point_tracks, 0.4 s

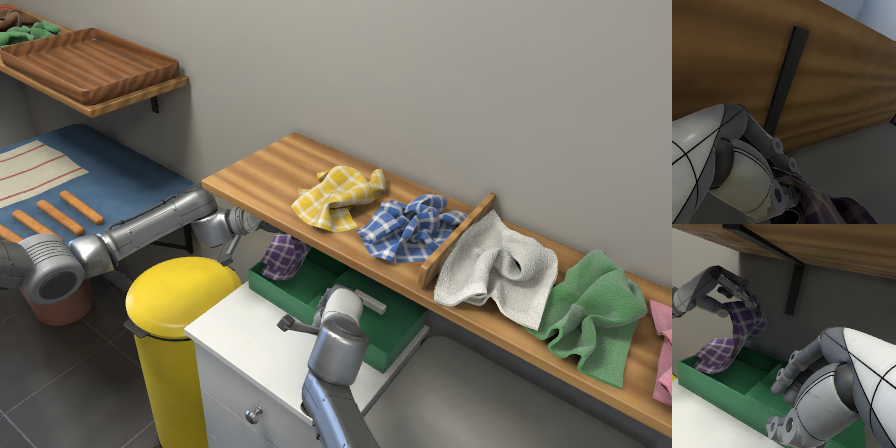R -28 178 1002, -33 39 86, 44 -74 51, 22, tips 15 31 134, 25 70 136, 6 69 135, -11 44 71. L -54 -4 1145, 95 21 23, -31 64 70, 0, tips 16 -38 134, 26 -51 134, 7 -50 135, -11 -47 60. Base. Camera 1637, 7 -80 -60
0: (341.8, 299.1, 0.899)
1: (315.2, 325.1, 0.991)
2: (325.2, 307.0, 1.013)
3: (0.015, 0.031, 0.134)
4: (0.025, 0.070, 0.136)
5: (0.006, 0.069, 0.135)
6: (-0.011, 0.044, 0.071)
10: (256.3, 209.3, 1.117)
11: (309.0, 223.9, 1.152)
12: (311.5, 218.1, 1.138)
13: (0.016, -0.038, 0.134)
14: (0.026, -0.051, 0.134)
15: (0.007, -0.050, 0.135)
16: (-0.011, -0.047, 0.060)
base: (0.000, 0.000, 0.000)

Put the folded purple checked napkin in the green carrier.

0: (341.9, 299.1, 0.899)
1: (315.3, 325.1, 0.991)
2: (325.3, 307.0, 1.012)
4: (0.026, 0.070, 0.135)
10: (259.4, 210.7, 1.116)
11: (311.3, 226.8, 1.152)
12: (314.1, 221.3, 1.138)
13: (0.017, -0.048, 0.131)
14: (0.024, -0.046, 0.132)
15: (0.006, -0.046, 0.133)
